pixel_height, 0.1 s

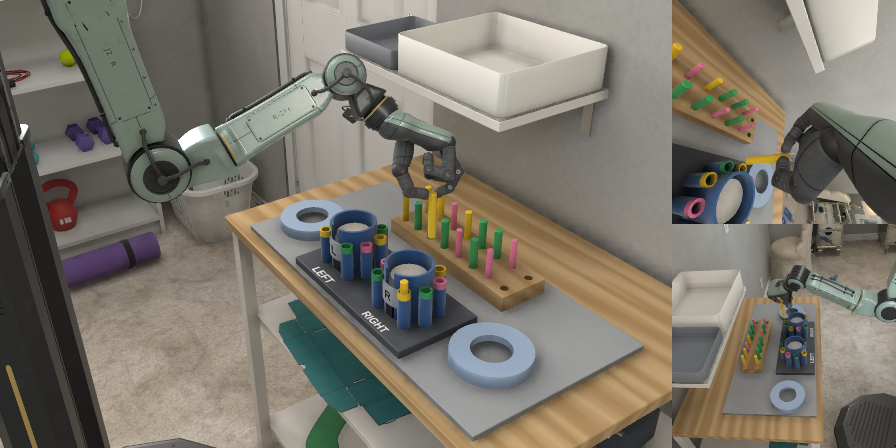R 149 627 1145, 14 88 -45, 99 -8 15, 1, tips 23 41 129, 25 68 131, 8 54 77, -14 51 68. Base. Camera 857, -2 51 86, 100 4 0

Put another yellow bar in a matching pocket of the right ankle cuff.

R416202219499506500499t500504498i501495497m500500500r500500500 B500500500
